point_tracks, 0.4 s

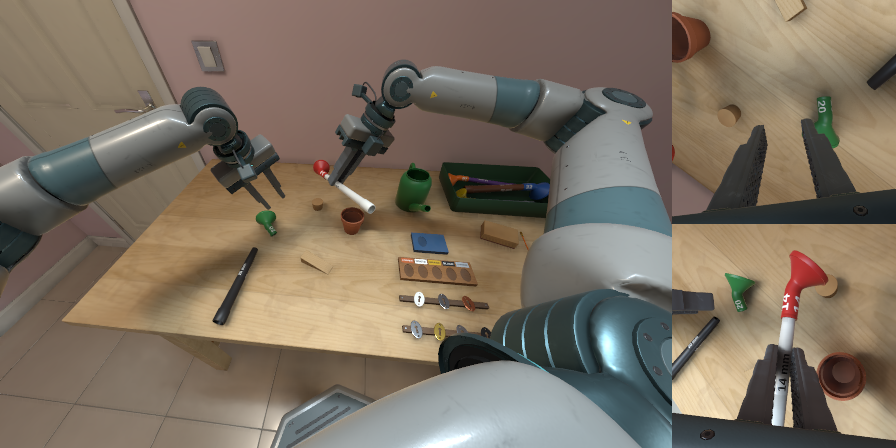R 1 -117 599, -48 58 66, 79 -4 61, 14. L -169 -68 601, 15 42 90, -75 64 -17, 38. Base. Head -26 46. Camera 546, 0 -70 -72
0: (359.9, 142.5, 0.519)
1: (330.0, 178.6, 0.588)
2: (340.2, 179.6, 0.609)
10: (250.2, 169.3, 0.494)
11: (263.5, 204.3, 0.596)
12: (280.7, 191.0, 0.606)
base: (0.000, 0.000, 0.000)
head: (-0.450, 0.798)

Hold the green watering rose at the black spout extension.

0: (410.6, 128.3, 0.543)
1: (379.7, 165.2, 0.622)
2: (385.2, 166.3, 0.632)
10: (266.8, 204.1, 0.541)
11: (260.6, 227.4, 0.639)
12: (277.8, 216.7, 0.662)
